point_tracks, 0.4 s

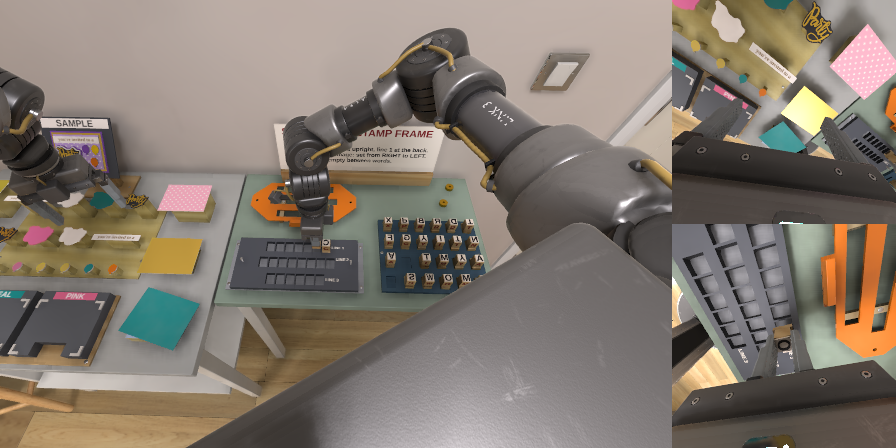R -50 33 767, 1 57 82, 3 -82 57, 20. L -517 -30 642, 0 56 83, 92 -32 22, 110. Base. Head -28 55. Camera 717, 0 -57 -82
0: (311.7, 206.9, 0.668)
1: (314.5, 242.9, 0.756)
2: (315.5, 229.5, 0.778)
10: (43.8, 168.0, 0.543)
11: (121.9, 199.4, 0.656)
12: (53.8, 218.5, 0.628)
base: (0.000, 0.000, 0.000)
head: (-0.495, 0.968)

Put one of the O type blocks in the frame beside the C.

0: (312.6, 213.6, 0.688)
1: (315.3, 244.5, 0.782)
2: (315.9, 237.8, 0.793)
10: (43.9, 168.1, 0.543)
11: (122.0, 199.5, 0.656)
12: (53.8, 218.6, 0.628)
